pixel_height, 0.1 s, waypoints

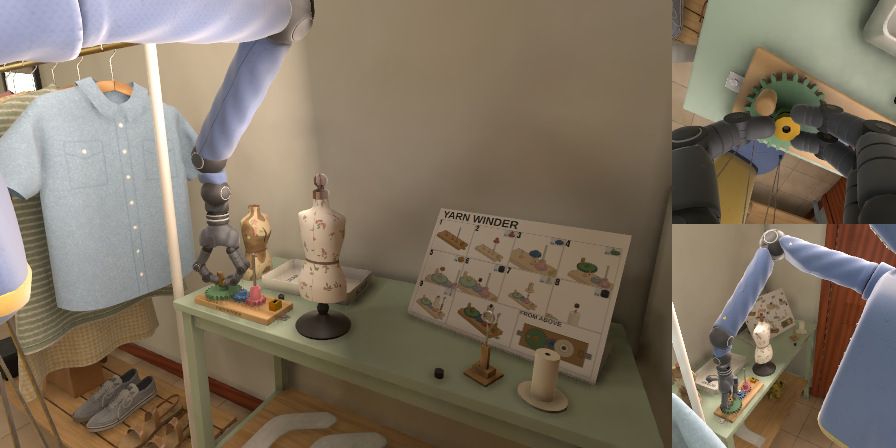R -328 416 998, -1 100 -1, 99 1 -10, 14, tips 0 -19 157, 15 16 159, -15 18 160. Base. Camera 469, 0 24 97, 100 1 0

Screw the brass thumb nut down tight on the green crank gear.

R223282054500553500486t500514493i500490496m500486494 B500500501
